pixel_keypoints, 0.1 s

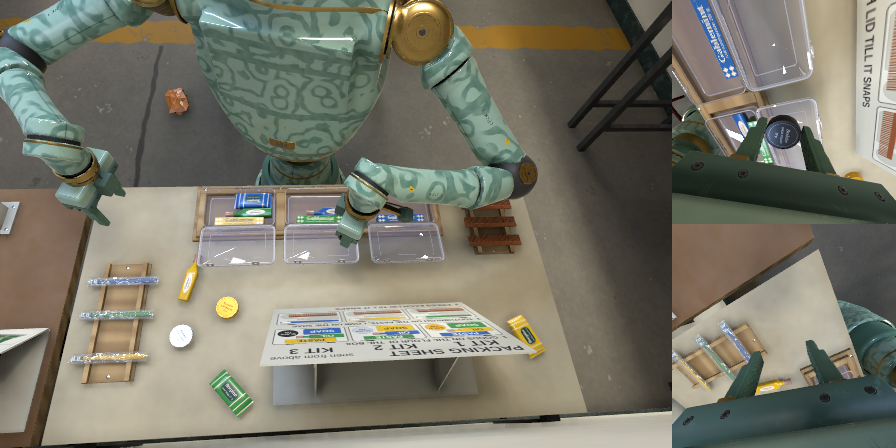R -458 -37 830, -6 45 89, 21 -87 46, 60. L 32 17 881, -14 41 90, -42 80 -43, 46. Base. Camera 883, 6 -45 -89

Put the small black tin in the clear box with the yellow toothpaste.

R247422500266497500284447500 L496463503481515507496486501
